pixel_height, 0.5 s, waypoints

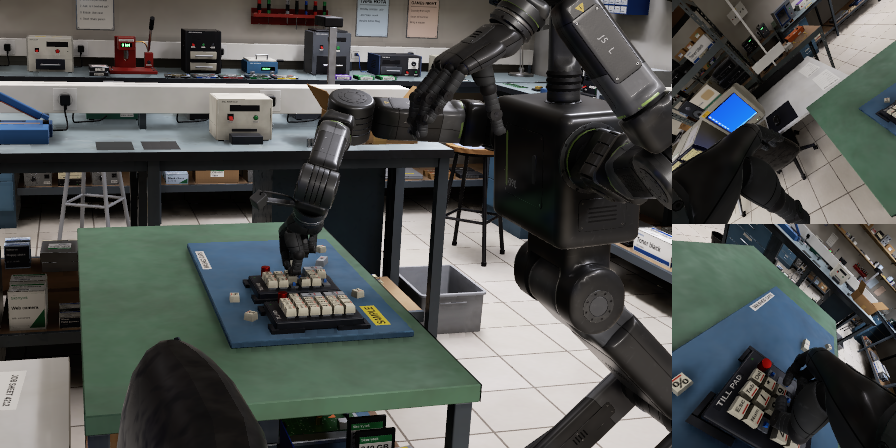R -64 547 1717, 0 100 0, -29 0 96, 8, tips 18 31 107, 18 61 108, 6 45 63, -10 43 55, -22 42 50. L 167 178 1222, 0 100 0, 96 0 27, 96, tips 15 12 123, 21 -106 124, 4 -106 125, -13 -107 122, -28 -104 102. Base. Camera 589, 1 25 97, 100 -4 0

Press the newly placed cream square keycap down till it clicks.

R294272052493500499507t499495500i499506500m500499510r500498509l501498508 L457126411 B500500500
